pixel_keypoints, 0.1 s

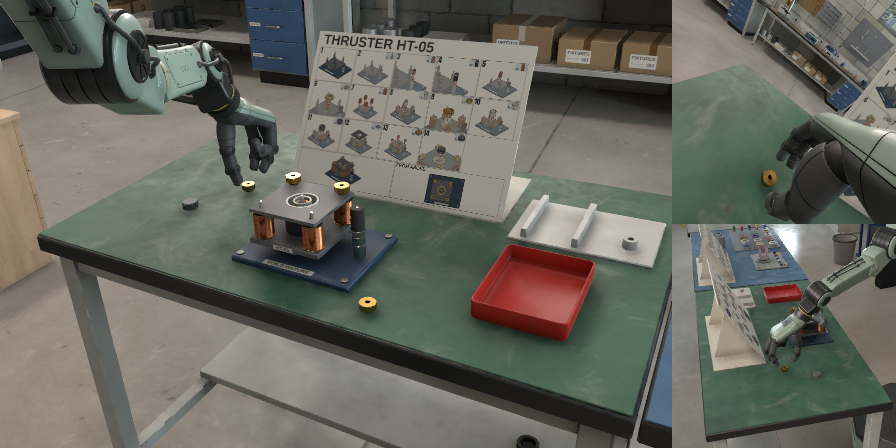R -167 -104 1305, 5 88 47, 50 -43 75, 47, tips 20 23 148, 31 89 150, 8 89 149, -13 48 79. Base. Camera 565, -5 -88 -47

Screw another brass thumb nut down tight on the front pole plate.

R404334506402433507421415504t500503500i500496500m501497500r500500500 B500500500
